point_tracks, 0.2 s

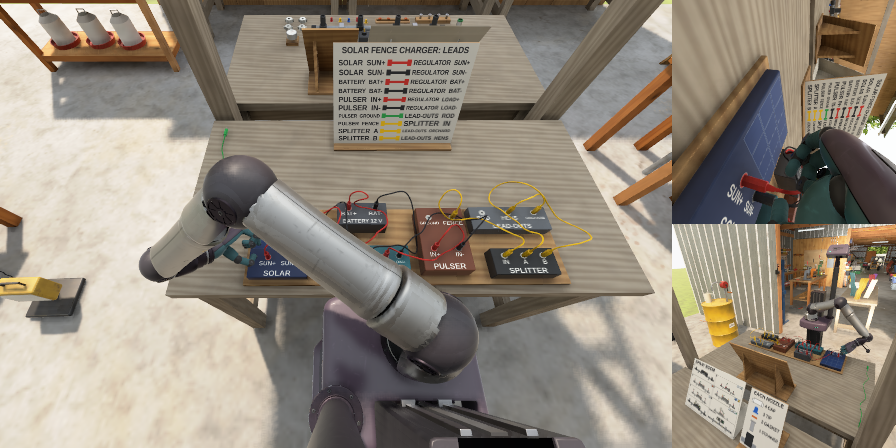R -206 74 759, 77 40 49, 15 -87 48, 13, tips 17 27 106, 17 67 108, 6 43 74, -10 40 66, -21 40 59. Base. Head 0 62. Camera 1642, 0 -47 -88
0: (216.3, 233.1, 0.700)
1: (257.8, 255.7, 0.751)
2: (261.2, 244.6, 0.767)
3: (0.017, 0.027, 0.106)
4: (0.017, 0.067, 0.108)
5: (0.006, 0.043, 0.074)
6: (-0.010, 0.040, 0.066)
7: (-0.021, 0.040, 0.059)
base: (0.000, 0.000, 0.000)
head: (-0.001, 1.081)

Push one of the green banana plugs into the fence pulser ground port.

0: (199.3, 227.5, 0.628)
1: (247.6, 245.9, 0.697)
2: (249.2, 233.7, 0.711)
5: (0.006, 0.044, 0.075)
6: (-0.010, 0.040, 0.065)
7: (-0.022, 0.040, 0.059)
base: (0.000, 0.000, 0.001)
